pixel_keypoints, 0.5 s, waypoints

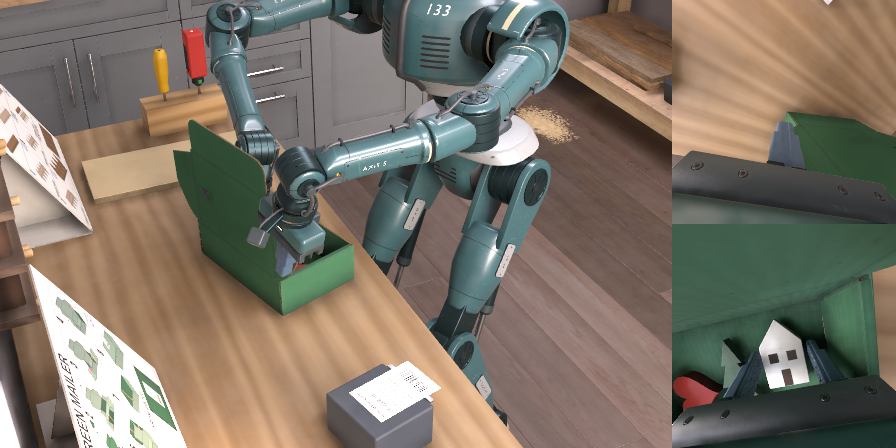R -168 47 1840, -11 88 46, -64 -42 65, 62. L -84 69 1551, -15 69 71, -62 -62 47, 0. Base. Camera 1877, -2 -83 -56

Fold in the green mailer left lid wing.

R416459504425557503399528505 L479467519463537518472551516 B500500500
